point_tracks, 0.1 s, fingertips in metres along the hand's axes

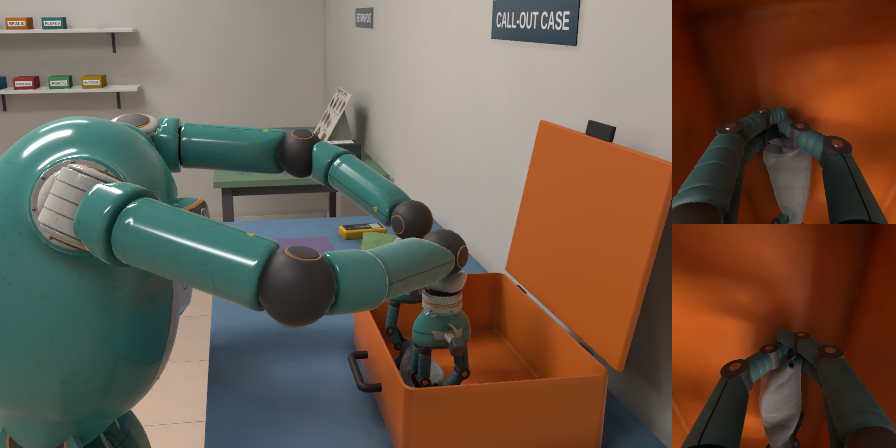R 163 268 1160, 2 96 27, -97 8 -22, 0, tips 0 -3 146, 12 1 147, -12 9 147. L 137 220 1347, 2 96 27, 100 -3 0, 0, tips 0 2 142, 12 -3 145, -12 -9 146. Base. Camera 1419, -1 -96 -27
0: (440.6, 323.6, 1.128)
1: (445.4, 393.9, 1.162)
2: (433.4, 395.7, 1.158)
3 thumb: (0.000, -0.003, 0.146)
4 index: (0.012, 0.001, 0.147)
5 middle: (-0.012, 0.009, 0.147)
10: (410.7, 282.1, 1.314)
11: (416.0, 344.2, 1.347)
12: (404.9, 344.5, 1.347)
13 thumb: (0.000, 0.002, 0.142)
14 index: (0.012, -0.003, 0.145)
15 middle: (-0.012, -0.009, 0.146)
base: (0.000, 0.000, 0.000)

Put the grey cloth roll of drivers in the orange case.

0: (439.9, 324.3, 1.128)
1: (444.1, 394.6, 1.163)
2: (432.0, 396.2, 1.158)
3 thumb: (0.000, 0.018, 0.134)
4 index: (0.012, -0.015, 0.138)
5 middle: (-0.012, -0.008, 0.139)
10: (410.1, 282.6, 1.315)
11: (414.8, 344.8, 1.347)
12: (403.8, 345.0, 1.347)
13 thumb: (0.000, -0.010, 0.136)
14 index: (0.012, 0.005, 0.140)
15 middle: (-0.012, 0.006, 0.139)
